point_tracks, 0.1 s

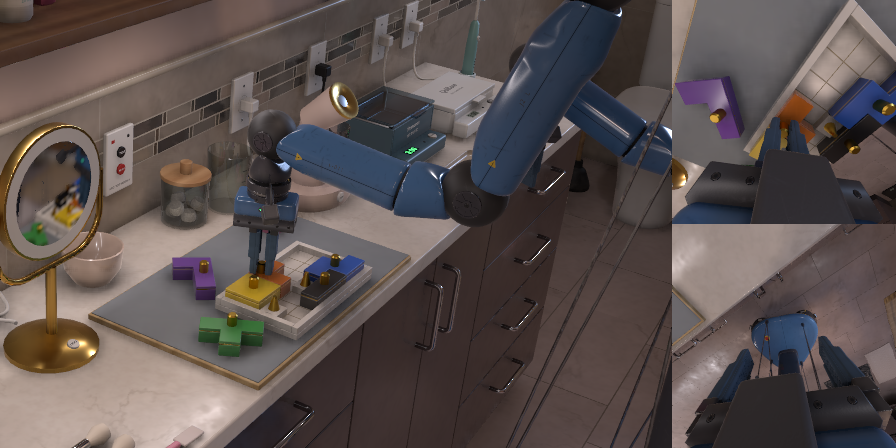R 309 -72 2001, -10 89 44, 78 -20 59, 94. L -118 64 1786, -10 89 44, 99 13 -4, 14. Base. Camera 1783, 10 -89 -44
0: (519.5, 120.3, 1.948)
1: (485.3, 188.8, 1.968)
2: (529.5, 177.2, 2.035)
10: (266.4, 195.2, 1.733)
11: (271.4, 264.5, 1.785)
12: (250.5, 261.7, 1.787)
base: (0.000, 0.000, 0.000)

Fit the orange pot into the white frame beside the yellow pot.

0: (519.3, 120.4, 1.948)
1: (485.1, 188.8, 1.968)
2: (529.3, 177.2, 2.035)
10: (266.2, 195.5, 1.733)
11: (275.2, 265.2, 1.785)
12: (246.3, 261.4, 1.787)
